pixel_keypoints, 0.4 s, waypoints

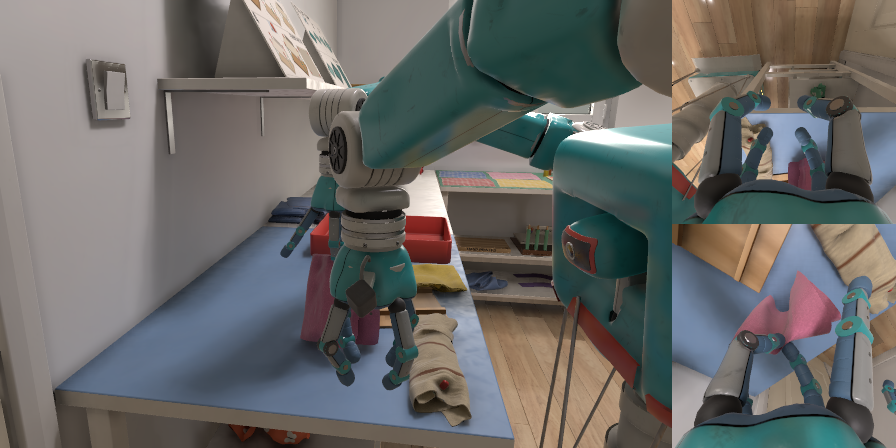R 4 50 712, -1 97 24, -18 23 -96, 0, tips 0 -7 120, 83 0 119, 0 6 120, -84 0 118. L 35 140 469, 0 97 24, -82 14 -55, 43, tips 0 29 123, 28 0 123, 0 -28 123, -28 0 123. Base. Camera 371, 0 -97 -24

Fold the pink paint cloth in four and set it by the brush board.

R505439527506550525504556526t500516489i502500498m500477483r499500500 L536536500506723497559692502t500501500i500500500m500499500r500500500 B500500500
